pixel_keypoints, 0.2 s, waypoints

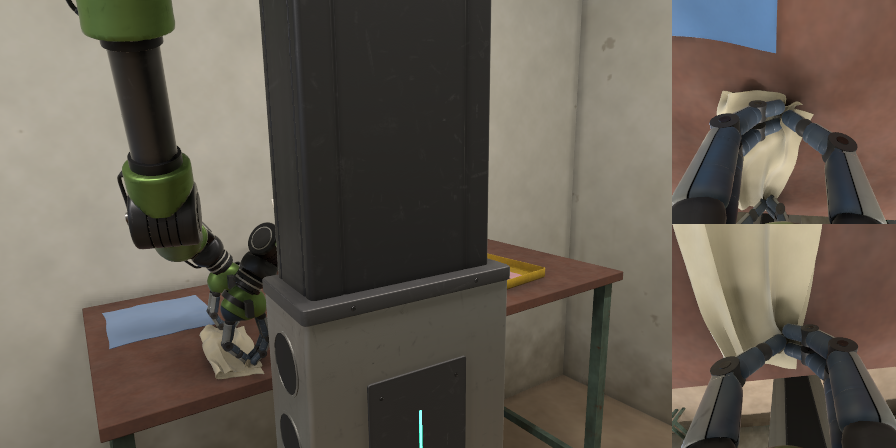R -176 271 1001, 6 98 21, 89 -15 44, 0, tips 0 -6 142, 12 7 144, -12 6 144. L -251 240 1172, 2 98 21, 88 -12 45, 0, tips 0 6 143, 12 -8 144, -12 -8 145. Base. Camera 474, -4 -98 -20

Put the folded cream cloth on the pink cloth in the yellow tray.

R408615500407701499420696501t500510496i500492497m500493497 L391577500399647501389651498t500490495i500509497m500510496 B500500500
